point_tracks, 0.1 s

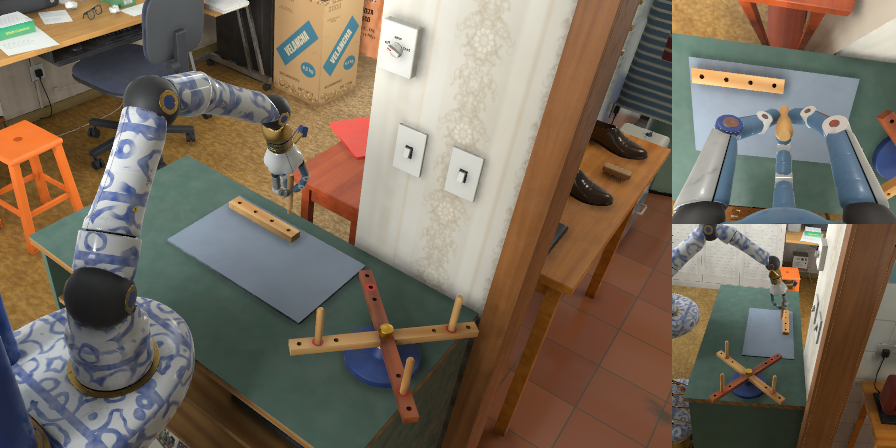R -114 -89 1589, 8 61 79, 49 66 -56, 10, tips 0 -13 145, 12 7 145, -10 6 146. Base. Camera 1114, 8 -79 -61
0: (281.4, 153.0, 1.494)
1: (285.9, 183.0, 1.597)
2: (291.4, 190.7, 1.580)
3: (0.000, -0.013, 0.145)
4: (0.012, 0.007, 0.145)
5: (-0.010, 0.006, 0.146)
base: (0.000, 0.000, 0.000)

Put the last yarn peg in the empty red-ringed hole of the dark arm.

0: (295.9, 161.2, 1.462)
1: (301.1, 192.0, 1.563)
2: (305.7, 200.0, 1.546)
3: (0.000, 0.005, 0.134)
4: (-0.013, -0.008, 0.126)
5: (0.013, -0.008, 0.127)
